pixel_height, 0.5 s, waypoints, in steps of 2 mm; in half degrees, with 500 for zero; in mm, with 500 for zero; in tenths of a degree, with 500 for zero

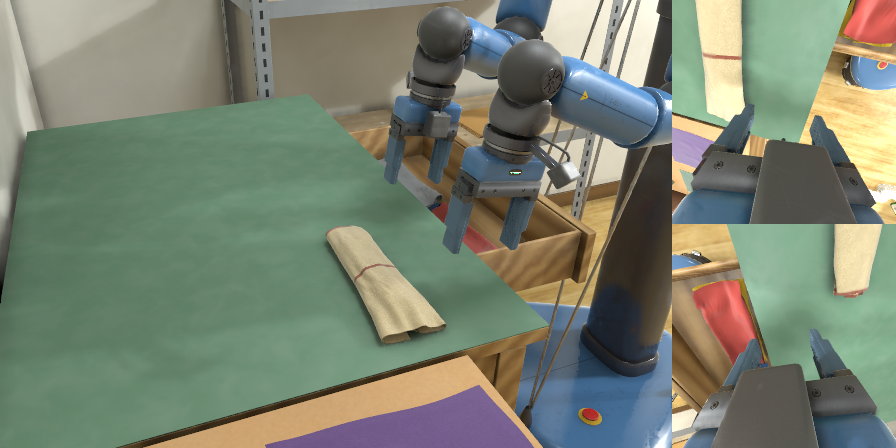R 118 440 911, -16 98 -6, -92 -17 -35, 71. L 187 437 704, -17 98 -6, 92 18 35, 81. Base. Camera 1312, -1 50 86, 100 2 0

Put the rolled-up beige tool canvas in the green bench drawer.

R362195434502499494510 L431274434503499491511 B500500500
